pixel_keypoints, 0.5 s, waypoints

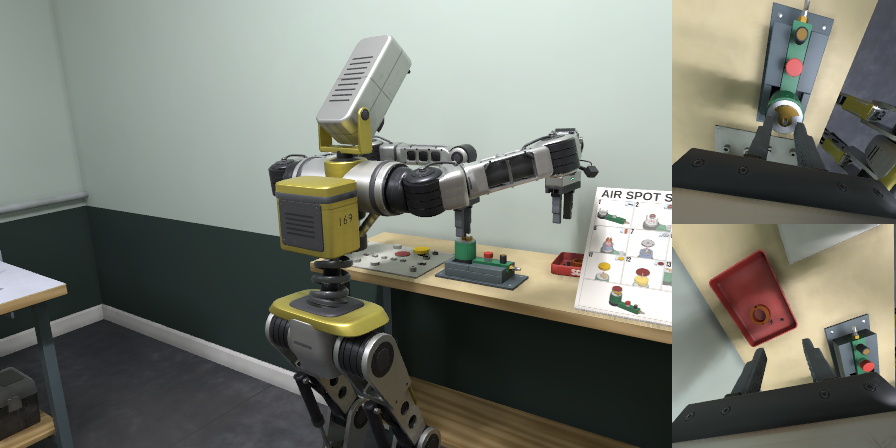R 616 -20 1553, 6 97 24, -73 20 -66, 50. L 354 19 1587, 6 97 24, -63 22 -74, 30. Base. Camera 536, -6 -97 -23

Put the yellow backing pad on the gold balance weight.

R725423500 L609433540602498532616489547 B500500500
